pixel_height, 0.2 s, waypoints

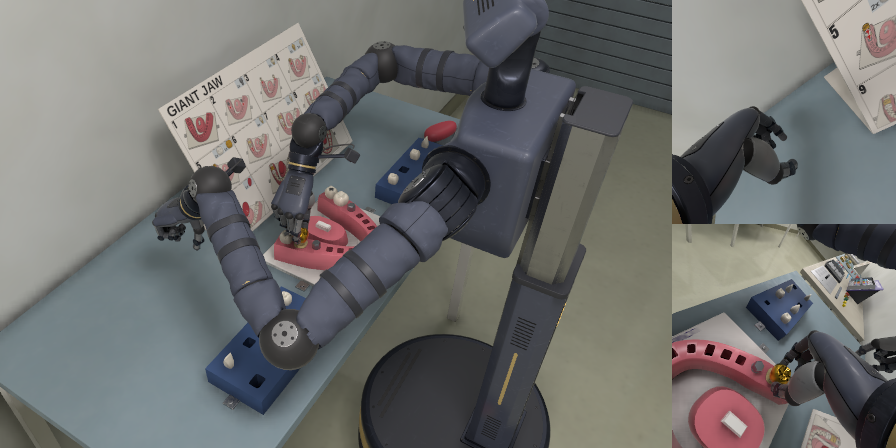R -70 931 983, 0 100 0, -32 0 -95, 16, tips 15 24 125, 15 66 125, 7 45 63, -10 43 57, -21 42 52. L -301 893 920, 0 100 0, 87 0 -49, 20, tips 15 -22 124, 15 -71 125, 7 -43 74, -10 -40 66, -21 -39 60. Base. Camera 1020, 0 68 74, 100 -1 0

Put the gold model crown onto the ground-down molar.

R300235082500500500485t501509498i501491498m500500499r500500500l500500499 Lt500500500i500500500m499500501l501500500 B500500500
